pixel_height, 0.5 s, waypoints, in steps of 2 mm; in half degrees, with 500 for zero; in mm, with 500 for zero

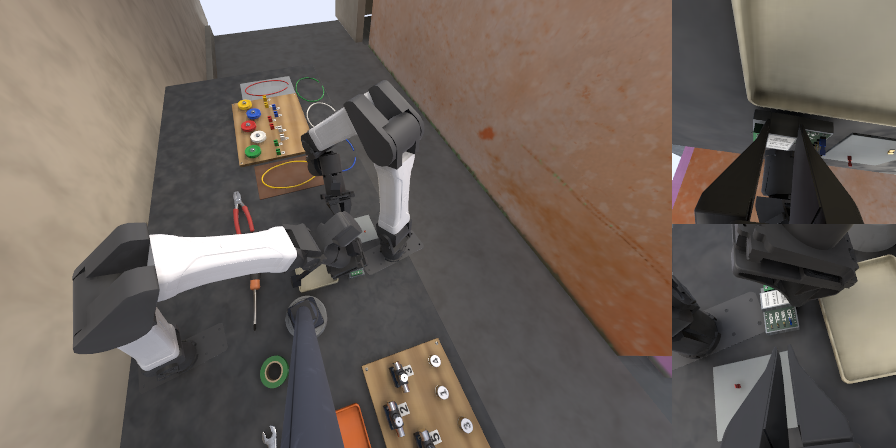R 24 540 302, 18 70 -70, -97 0 -25, 8. L 25 606 205, 55 83 14, -24 0 97, 24. Camera 1428, 0 87 50, 100 0 0

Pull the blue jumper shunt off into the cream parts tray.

R340231442503498500500 L344267411499500501490
